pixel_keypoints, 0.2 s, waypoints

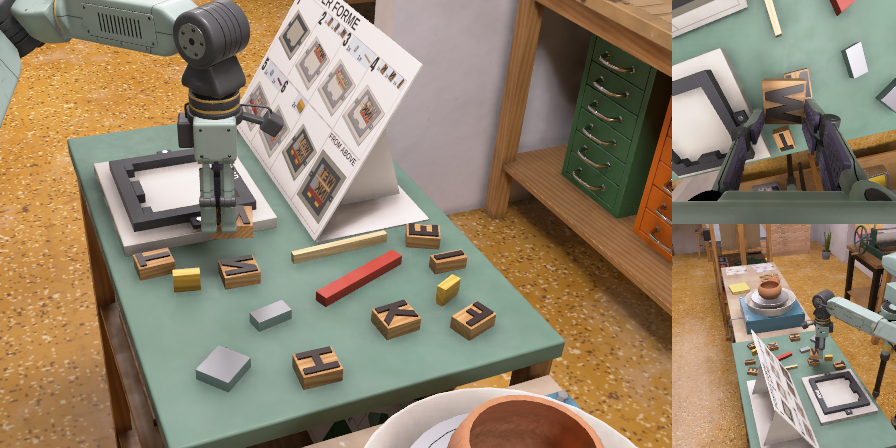R -157 -22 1131, -4 83 55, 10 55 -83, 49. Base. Camera 713, 4 -83 -55

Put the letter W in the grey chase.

R380342520375444513390476526 B500500500
